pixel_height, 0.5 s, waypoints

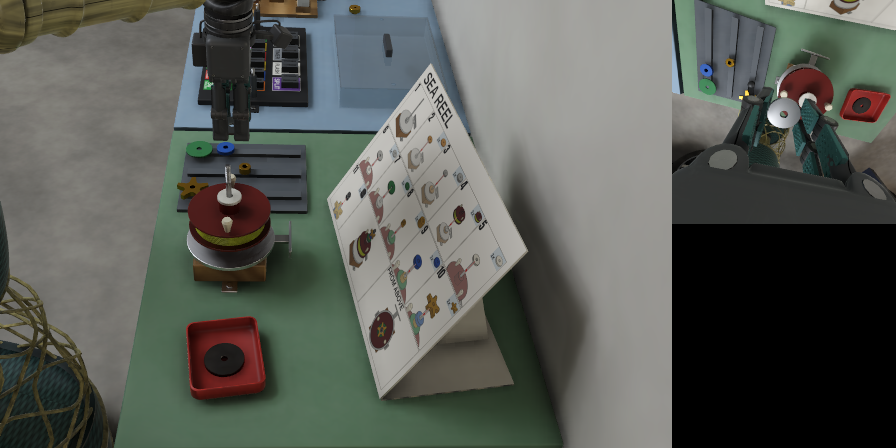R -114 651 945, 0 100 0, 4 0 -100, 38. Camera 881, 4 67 74, 100 -6 0

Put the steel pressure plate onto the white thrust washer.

R227151208499501500492
